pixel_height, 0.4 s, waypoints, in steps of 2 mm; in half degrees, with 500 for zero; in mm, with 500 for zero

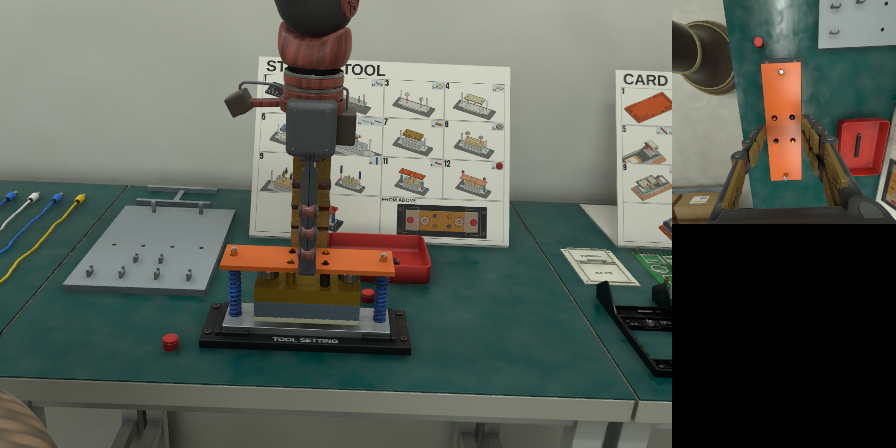R -19 328 709, 0 100 1, 1 -1 100, 55. Camera 1246, 2 39 92, 100 -4 0

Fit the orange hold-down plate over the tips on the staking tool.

R307246458500500499515
